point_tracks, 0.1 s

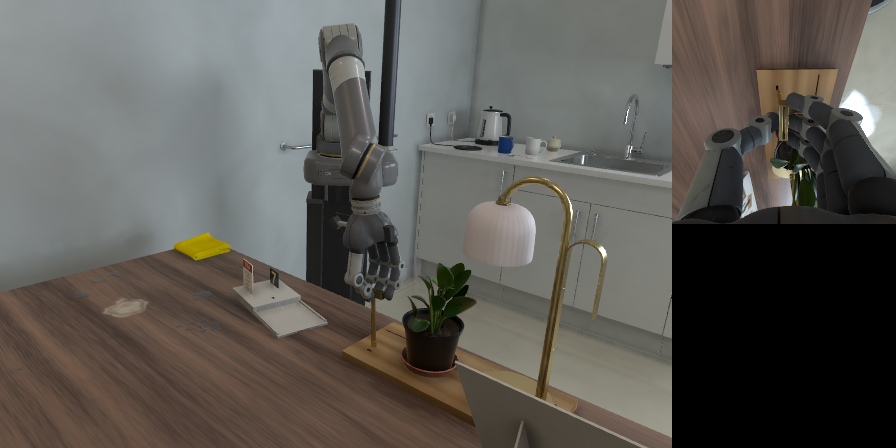R 79 139 1095, 10 95 31, 71 -29 64, 6, tips 0 -16 175, 30 11 178, 0 13 178, -30 13 178. Base. Camera 616, 3 -96 -29
0: (367.8, 235.1, 1.058)
1: (368.2, 290.1, 1.087)
2: (376.2, 285.6, 1.103)
3: (0.000, -0.016, 0.175)
4: (0.030, 0.011, 0.178)
5: (0.000, 0.013, 0.178)
6: (-0.030, 0.013, 0.178)
base: (0.000, 0.000, 0.000)

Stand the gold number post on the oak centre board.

0: (369.3, 235.6, 1.055)
1: (369.3, 289.8, 1.088)
2: (375.5, 286.3, 1.101)
3: (0.000, 0.008, 0.163)
4: (0.030, -0.003, 0.172)
5: (0.000, 0.000, 0.173)
6: (-0.030, 0.000, 0.172)
